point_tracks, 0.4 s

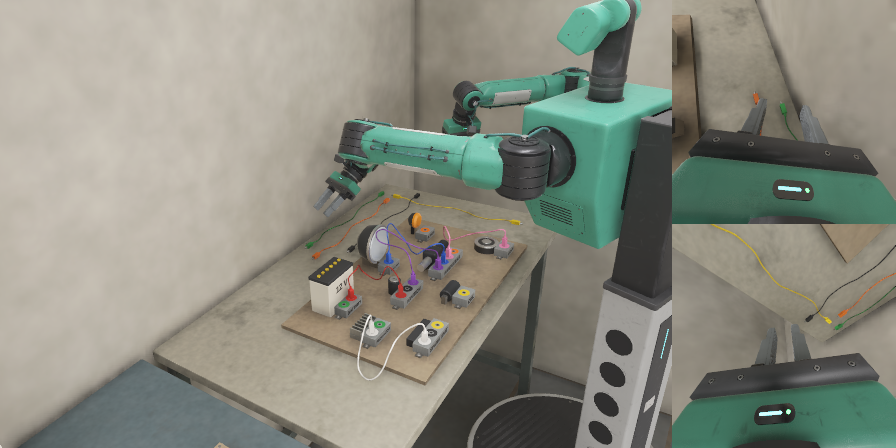R 394 -234 1881, -2 74 67, -96 17 -21, 22. L -40 -46 1775, -64 76 -8, -53 -36 77, 50. Base. Camera 1740, -6 -89 -46
0: (461.8, 119.8, 1.801)
1: (461.5, 150.5, 1.886)
2: (449.8, 152.3, 1.877)
10: (346.9, 178.7, 1.785)
11: (316.3, 204.3, 1.802)
12: (327.8, 212.0, 1.748)
base: (0.000, 0.000, 0.000)

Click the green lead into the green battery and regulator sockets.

0: (461.7, 119.9, 1.801)
1: (461.4, 150.6, 1.886)
2: (449.7, 152.4, 1.877)
10: (344.7, 199.9, 1.810)
11: (313.6, 223.7, 1.828)
12: (324.1, 232.2, 1.773)
